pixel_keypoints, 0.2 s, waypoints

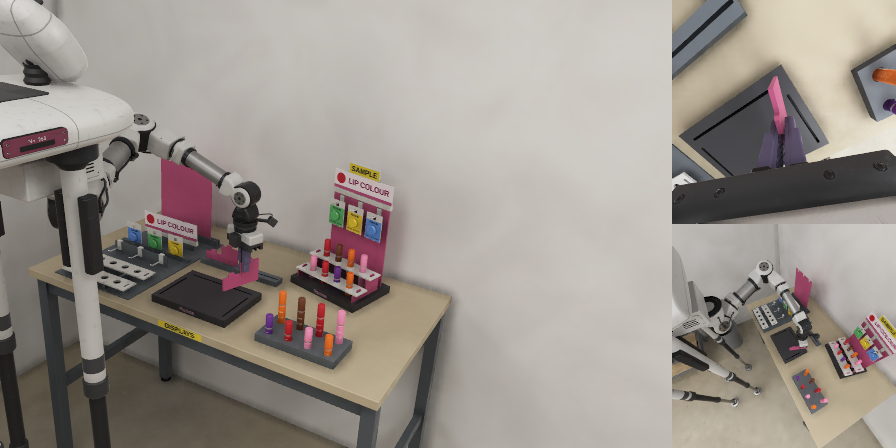R -267 125 1785, -8 92 39, 69 34 -64, 4. Base. Camera 948, 8 -92 -39

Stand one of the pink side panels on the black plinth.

R404519482400575480404578485 B500500500
